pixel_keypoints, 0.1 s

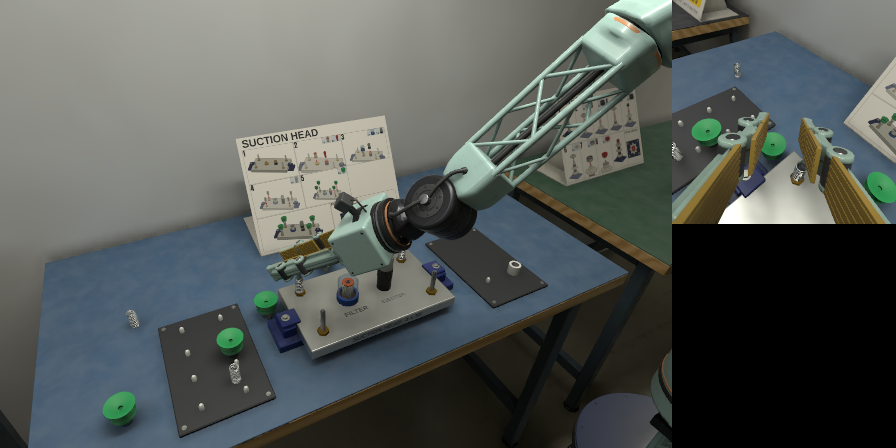R -98 76 855, -76 29 58, 38 -53 76, 42. Base. Camera 707, 1 -82 -57

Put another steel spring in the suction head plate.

R466544494413579493429551493 B500500500
